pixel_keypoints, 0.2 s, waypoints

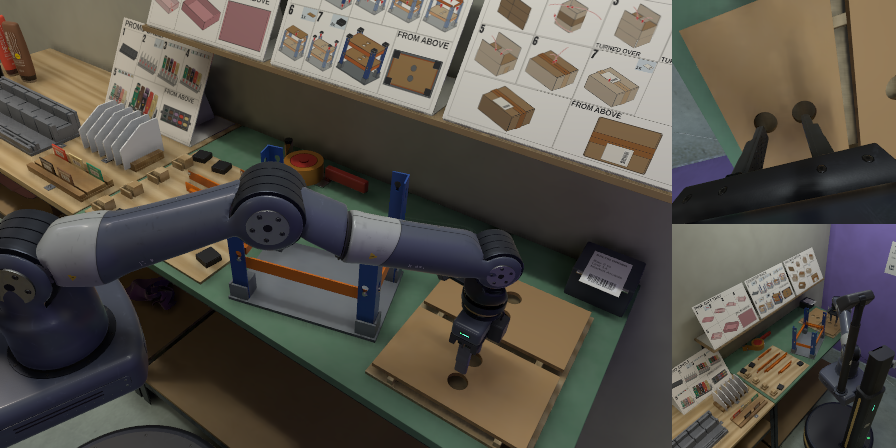R 230 227 929, -2 79 62, 59 -49 64, 46. Base. Camera 817, 2 -79 -62

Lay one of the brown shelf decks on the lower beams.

R641634514620722513637686513 B500500500
